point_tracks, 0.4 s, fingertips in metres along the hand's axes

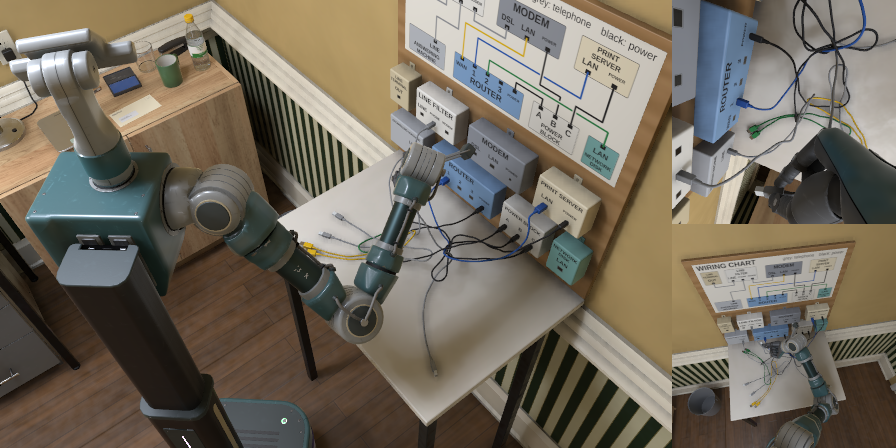R 165 -147 1406, -21 -56 80, 21 78 59, 0, tips 15 37 125, 16 56 127, 7 45 63, -10 43 56, -22 42 51. Base. Camera 1248, -8 -64 -76
0: (423.5, 185.5, 1.310)
1: (405.9, 155.5, 1.400)
2: (407.1, 162.8, 1.412)
3 thumb: (0.015, 0.037, 0.125)
4 index: (0.016, 0.056, 0.127)
5 middle: (0.007, 0.045, 0.063)
6 ring: (-0.010, 0.043, 0.056)
7 little: (-0.022, 0.042, 0.051)
base: (0.000, 0.000, 0.000)

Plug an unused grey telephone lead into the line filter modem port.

0: (424.3, 178.7, 1.336)
1: (419.0, 140.6, 1.412)
2: (419.0, 147.4, 1.426)
3 thumb: (0.018, 0.048, 0.121)
4 index: (0.018, 0.043, 0.122)
6 ring: (-0.011, 0.043, 0.056)
7 little: (-0.021, 0.041, 0.051)
base: (0.000, 0.000, 0.001)
